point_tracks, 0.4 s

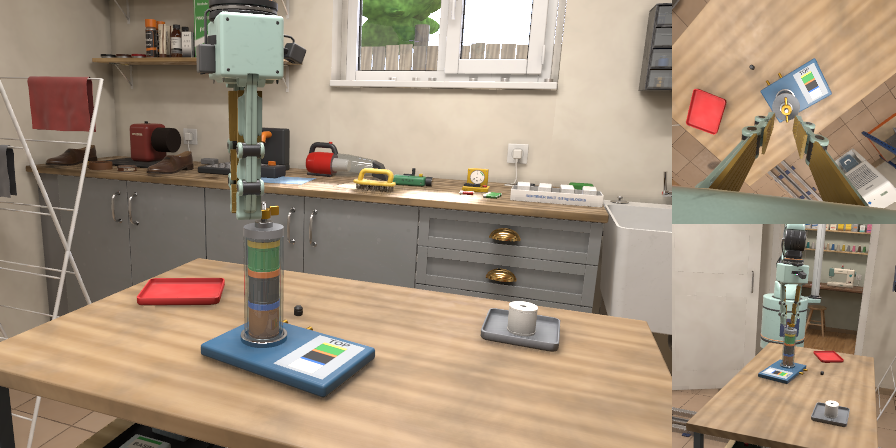R -128 -36 782, -3 98 21, 34 21 -92, 38. Base. Camera 1220, 3 -98 -21
0: (243.7, 111.2, 0.756)
1: (240.7, 194.5, 0.808)
2: (248.5, 201.4, 0.755)
base: (0.000, 0.000, 0.000)

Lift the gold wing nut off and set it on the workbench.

0: (262.7, 111.5, 0.765)
1: (262.5, 195.9, 0.800)
2: (263.2, 198.3, 0.781)
